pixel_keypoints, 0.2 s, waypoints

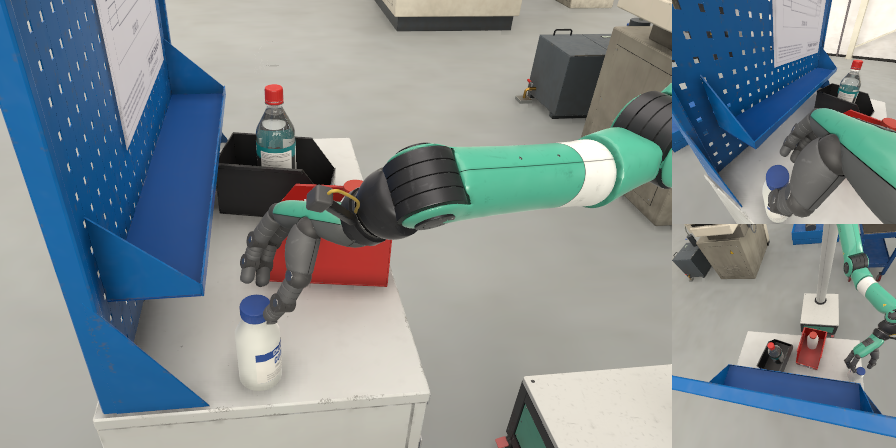R -91 83 715, -48 82 32, -41 -53 74, 56, tips 21 20 154, 29 96 155, 6 96 155. Camera 631, 2 -82 -57

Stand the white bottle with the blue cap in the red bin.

R465499510431639513414589505t500506500i500495500m500498500
